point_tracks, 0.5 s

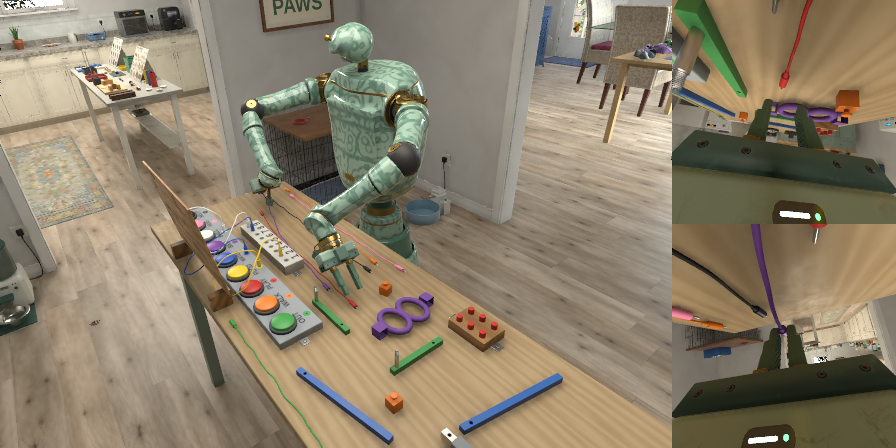R -303 -137 1821, -31 21 93, -88 29 -36, 11. L 45 176 1239, 44 89 -16, 84 -33 43, 33. Base. Camera 836, -6 -86 -50
0: (265.5, 180.6, 1.710)
1: (264.0, 188.3, 1.827)
2: (256.9, 190.3, 1.815)
10: (332.3, 248.0, 1.259)
11: (358.9, 283.1, 1.250)
12: (343.2, 290.6, 1.228)
base: (0.000, 0.000, 0.000)

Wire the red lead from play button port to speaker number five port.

0: (266.4, 189.1, 1.734)
1: (266.7, 196.0, 1.854)
2: (256.2, 198.9, 1.837)
10: (332.4, 248.0, 1.259)
11: (359.0, 283.1, 1.250)
12: (343.3, 290.6, 1.228)
